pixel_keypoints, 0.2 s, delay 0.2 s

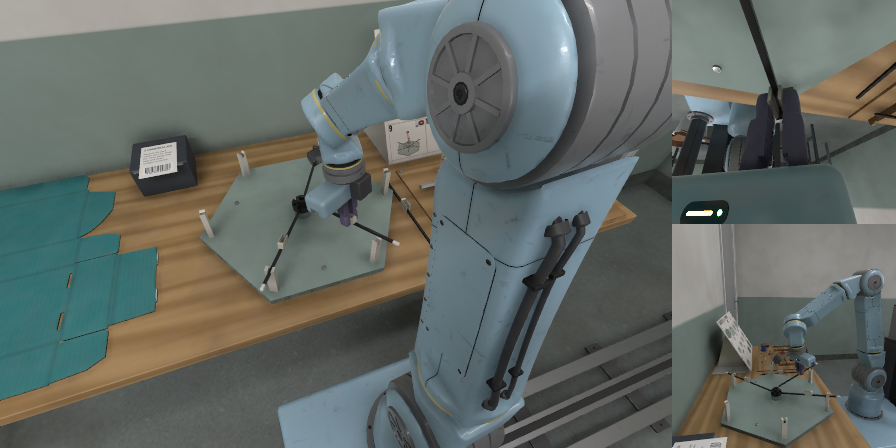R 26 -16 588, 13 74 66, 66 -56 50, 9. Base. Camera 1267, 0 -66 -75

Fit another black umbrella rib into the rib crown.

R504410522509498523516489515 B500500500
